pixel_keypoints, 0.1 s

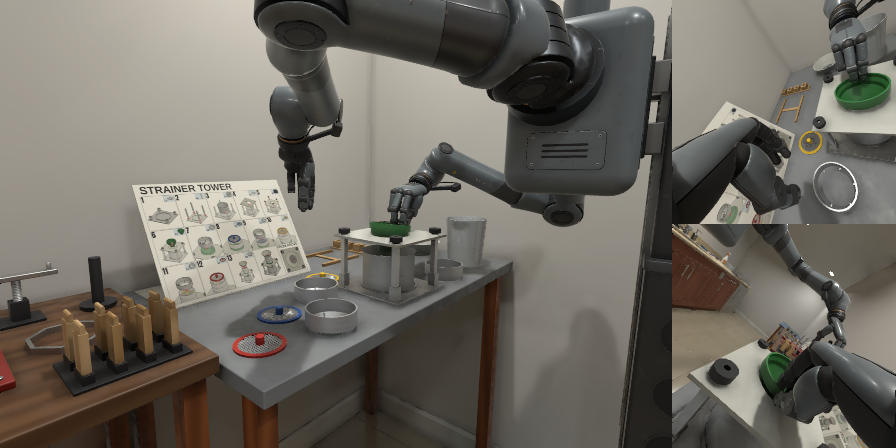R 170 2 999, -30 94 -16, -57 -31 -76, 0, tips 17 40 122, 24 54 125, 6 54 124, -13 42 56. L -69 -45 866, 0 99 13, 0 13 -99, 38, tips 17 -19 123, 26 -74 125, 6 -74 124, -13 -40 67. Base. Camera 312, 0 -99 -15

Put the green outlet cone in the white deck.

R578438502567503505562499499t506534481i498478489m500481489r500501500 L468387500t500500500i500500500m500500500r500500499 B500500500
